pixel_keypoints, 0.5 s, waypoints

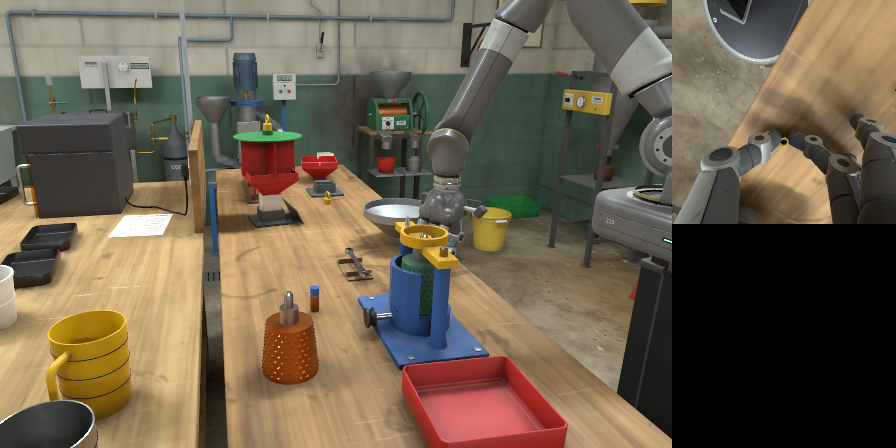R 252 84 1259, 0 95 31, -73 21 -65, 8, tips 0 -16 175, 30 94 176, 0 15 178, -30 94 176. Camera 486, 0 -95 -30

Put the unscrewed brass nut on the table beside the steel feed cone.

R607480501608549502599554498t500496500i500500500m500503500r500501499
